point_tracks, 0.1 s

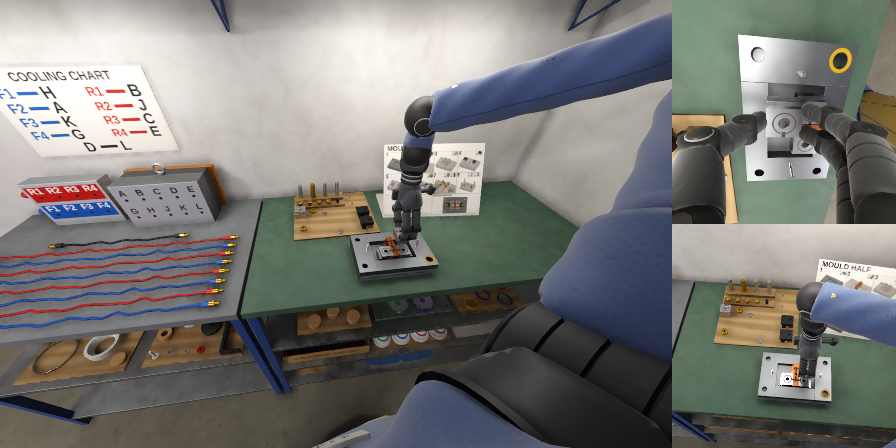R 221 21 754, 2 82 57, 13 56 -82, 37, tips 0 -30 176, 15 29 178, -15 29 178. Base. Head -27 40. Camera 610, 0 -76 -65
0: (406.5, 197.7, 0.685)
1: (397.5, 224.5, 0.777)
2: (403.8, 234.5, 0.731)
3: (0.000, -0.030, 0.176)
4: (0.015, 0.029, 0.178)
5: (-0.015, 0.029, 0.178)
base: (0.000, 0.000, 0.000)
head: (-0.469, 0.698)

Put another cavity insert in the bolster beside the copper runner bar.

0: (406.5, 197.3, 0.685)
1: (398.3, 225.3, 0.771)
2: (403.0, 232.7, 0.736)
3: (0.000, -0.003, 0.166)
4: (0.015, 0.006, 0.170)
5: (-0.015, 0.007, 0.171)
